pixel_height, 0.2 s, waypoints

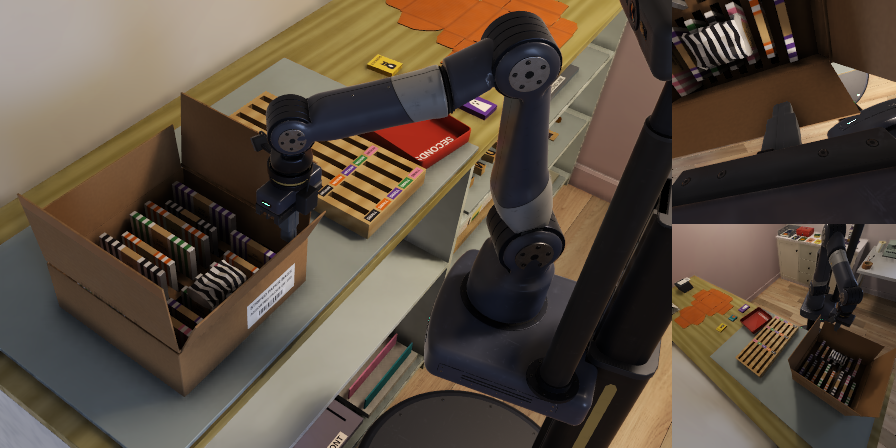R -24 902 895, 0 100 0, 58 0 81, 0. Base. Camera 1121, 4 70 71, 100 -6 0

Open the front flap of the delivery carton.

R289234218501500501500 B500500500
